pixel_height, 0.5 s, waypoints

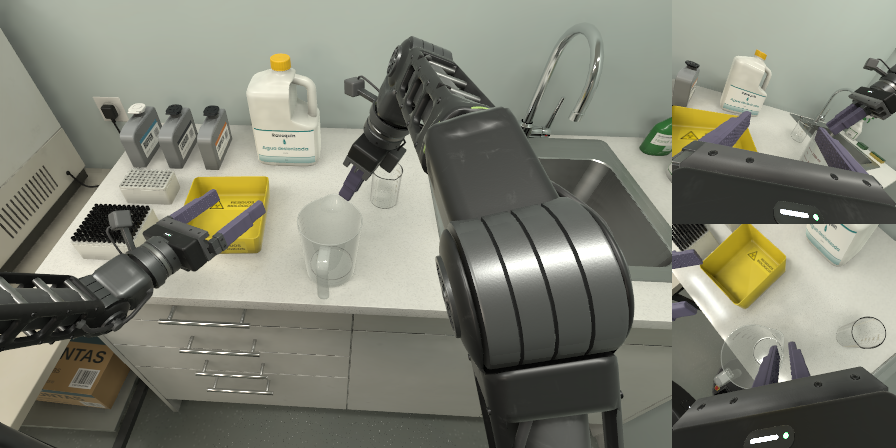R 27 457 519, -31 93 19, 51 0 86, 18. L -183 461 482, 55 7 83, 82 -24 -52, 110. Camera 634, 0 73 68, 100 0 0

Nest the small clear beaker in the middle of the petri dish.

R376163146506522507494 L233203173500500500500
